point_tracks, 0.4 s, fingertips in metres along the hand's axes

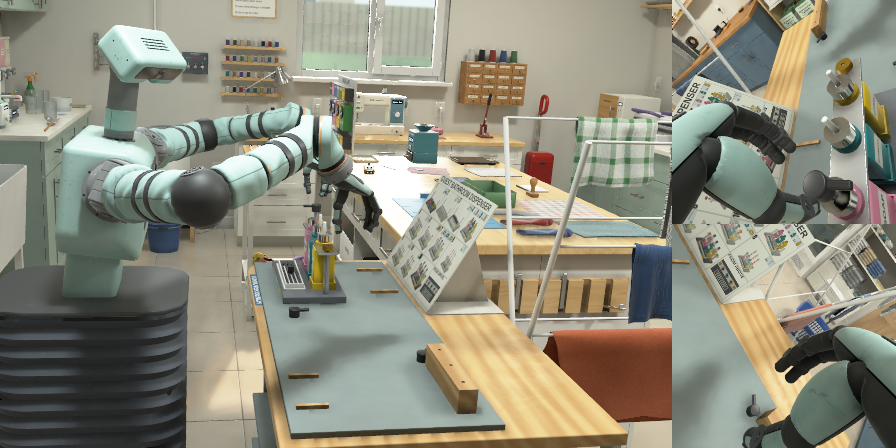R 34 5 1488, -5 97 24, 87 -8 49, 52, tips 13 7 104, 20 72 105, 5 72 106. L -50 -84 1985, -4 98 18, -74 -15 66, 39, tips 12 -13 104, 20 -65 105, 5 -65 105. Base. Camera 631, 5 -97 -24
0: (356.4, 163.7, 1.459)
1: (336.6, 227.1, 1.470)
2: (369.0, 224.1, 1.506)
3 thumb: (0.013, 0.007, 0.104)
4 index: (0.020, 0.072, 0.105)
5 middle: (0.005, 0.072, 0.106)
10: (316.8, 143.0, 1.964)
11: (306.9, 188.7, 2.005)
12: (323.7, 191.5, 1.966)
13 thumb: (0.012, -0.013, 0.104)
14 index: (0.020, -0.065, 0.105)
15 middle: (0.005, -0.065, 0.105)
base: (0.000, 0.000, 0.000)

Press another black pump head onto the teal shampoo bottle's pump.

0: (356.3, 163.6, 1.459)
1: (336.4, 227.1, 1.470)
2: (368.9, 224.0, 1.506)
3 thumb: (0.012, 0.007, 0.104)
4 index: (0.021, 0.073, 0.105)
10: (316.4, 135.0, 1.960)
11: (304.5, 180.8, 1.998)
12: (325.4, 183.2, 1.973)
13 thumb: (0.013, -0.013, 0.104)
